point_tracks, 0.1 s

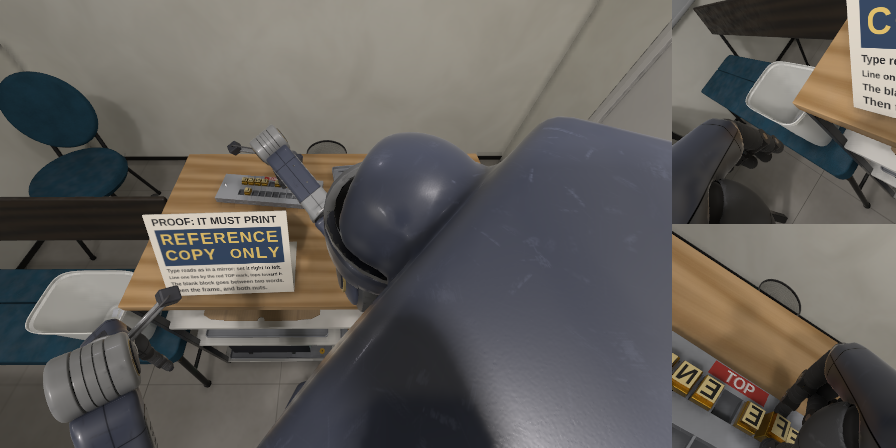R -156 -134 838, -3 63 78, 11 -77 63, 9, tips 15 28 125, 15 61 126, 6 44 68, -10 40 60, -22 40 55. L -353 230 502, 0 59 81, 88 38 -28, 96, tips 15 12 123, 21 -106 124, 4 -106 125, -13 -107 122, -28 -104 102. Base. Head -62 54. Camera 639, 0 -59 -81
0: (279.4, 146.4, 0.745)
1: (283.2, 182.7, 0.829)
2: (285.3, 176.4, 0.847)
3: (0.015, 0.028, 0.125)
4: (0.015, 0.061, 0.126)
5: (0.006, 0.044, 0.068)
6: (-0.010, 0.040, 0.060)
7: (-0.022, 0.040, 0.055)
10: (97.6, 330.4, 0.405)
11: (165.9, 364.4, 0.486)
12: (122.4, 332.5, 0.518)
13: (0.015, 0.012, 0.123)
14: (0.021, -0.106, 0.124)
15: (0.004, -0.106, 0.125)
16: (-0.013, -0.107, 0.122)
17: (-0.028, -0.104, 0.102)
base: (0.000, 0.000, 0.000)
head: (-1.083, 0.943)

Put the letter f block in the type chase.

0: (277.7, 147.6, 0.747)
1: (283.0, 182.6, 0.834)
2: (284.4, 178.2, 0.847)
3: (0.015, 0.036, 0.123)
4: (0.016, 0.055, 0.124)
5: (0.006, 0.044, 0.067)
7: (-0.021, 0.040, 0.055)
10: (97.7, 330.2, 0.405)
11: (166.1, 364.2, 0.486)
12: (122.6, 332.4, 0.518)
head: (-1.081, 0.942)
